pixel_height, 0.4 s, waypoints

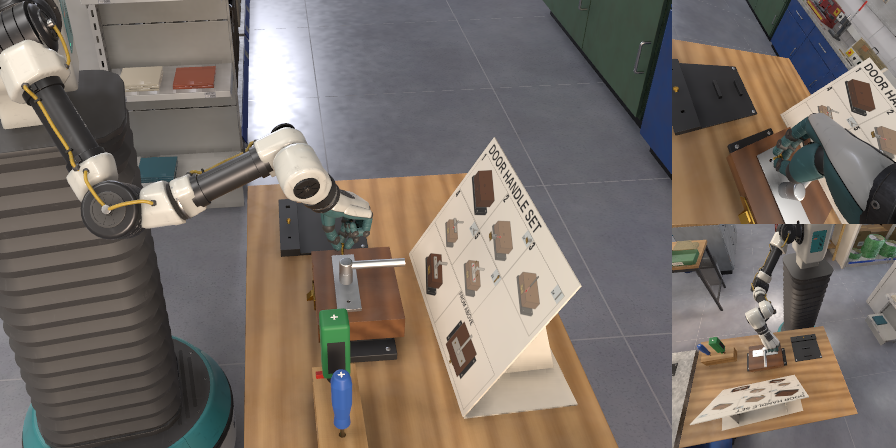R -2 884 1129, -3 100 -2, 77 3 64, 1, tips 15 37 124, 24 52 126, 6 54 125, -10 40 64, -21 39 58. Base. Camera 1010, -1 60 80, 100 1 0

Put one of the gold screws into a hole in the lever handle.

R342246114500500499499t500502500i499498500m500499500r500500500l500500500 B500500500
